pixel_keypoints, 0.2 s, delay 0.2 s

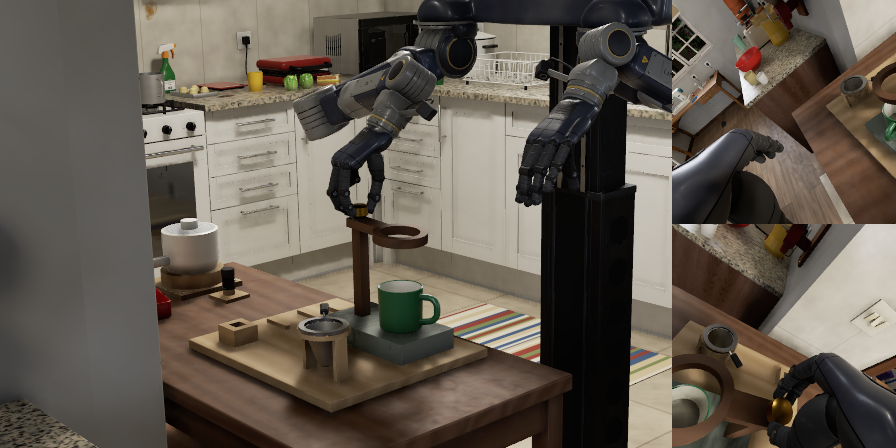R 40 -28 1921, 3 97 23, -90 13 -42, 22, tips 15 28 124, 24 65 125, 6 66 125, -10 43 56, -22 41 51. L 325 -52 1704, 4 97 24, 77 -18 61, 96, tips 15 12 123, 21 -106 124, 4 -106 125, -13 -107 122, -28 -104 102. Base. Camera 1525, -3 -97 -24

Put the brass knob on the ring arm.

R521372499530475494514474506t502510497i500497499m500496499r500500500l501500500 L711331500 B500500500
